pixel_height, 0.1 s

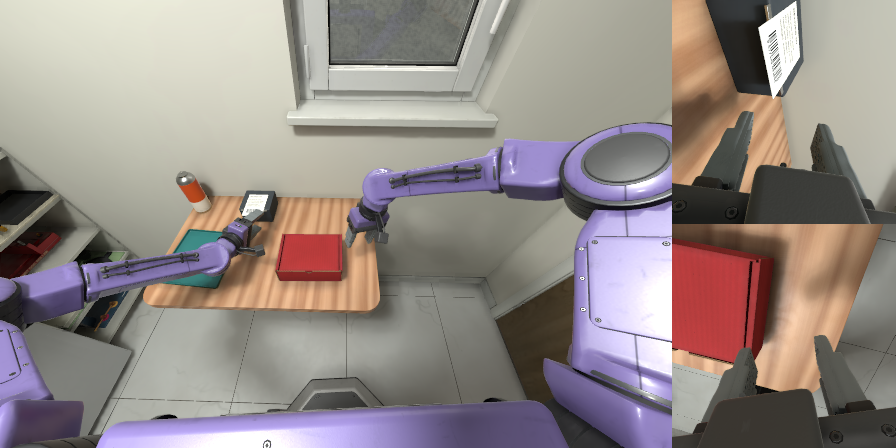R 67 544 393, -17 98 0, 93 16 34, 54. L -262 577 493, 25 33 91, 30 -92 25, 55. Base. Camera 676, 0 77 64, 100 0 0

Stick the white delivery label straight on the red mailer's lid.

R358239132500500500500 L247222085506468476500 B500500500
